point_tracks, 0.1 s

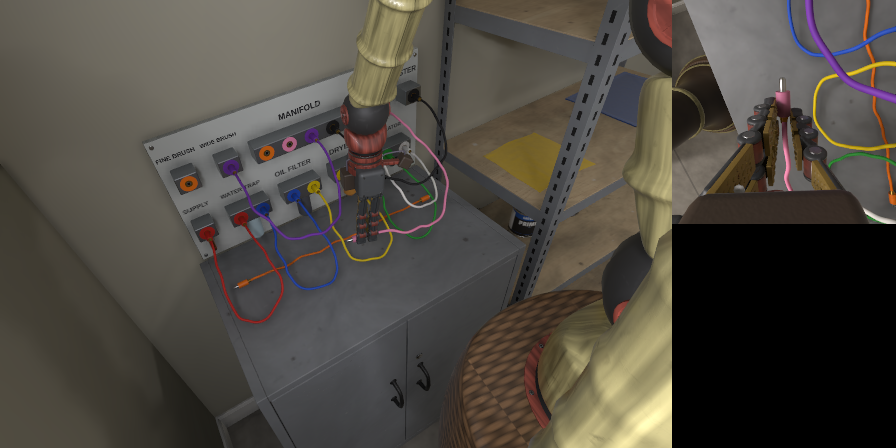R 63 16 859, 4 77 64, -25 -61 75, 12. Base. Camera 781, -11 -72 -68
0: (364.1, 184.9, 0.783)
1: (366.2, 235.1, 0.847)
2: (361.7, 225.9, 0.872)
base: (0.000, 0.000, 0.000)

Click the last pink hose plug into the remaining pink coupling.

0: (356.6, 163.5, 0.763)
1: (357.2, 214.3, 0.834)
2: (355.9, 208.3, 0.850)
